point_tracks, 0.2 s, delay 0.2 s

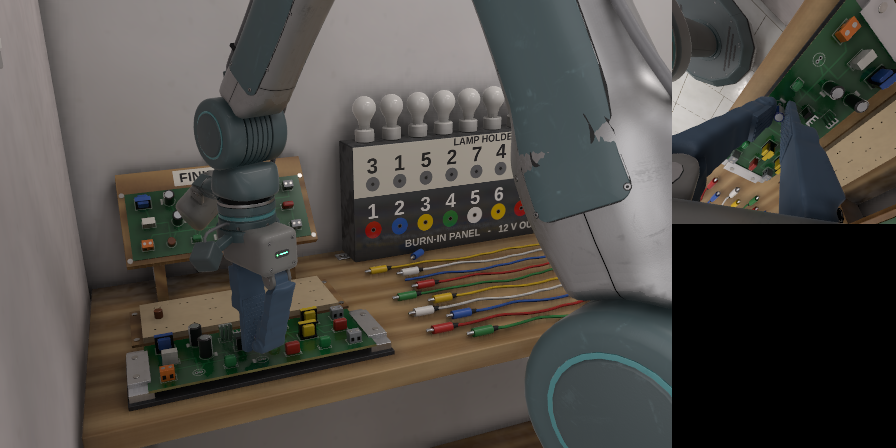R -93 136 730, 3 95 32, -67 -21 71, 11. Base. Camera 398, -3 -95 -32
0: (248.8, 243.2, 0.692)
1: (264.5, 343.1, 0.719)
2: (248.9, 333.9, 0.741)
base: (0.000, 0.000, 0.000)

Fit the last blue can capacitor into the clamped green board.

0: (249.0, 246.5, 0.692)
1: (263.3, 345.8, 0.720)
2: (250.6, 337.7, 0.739)
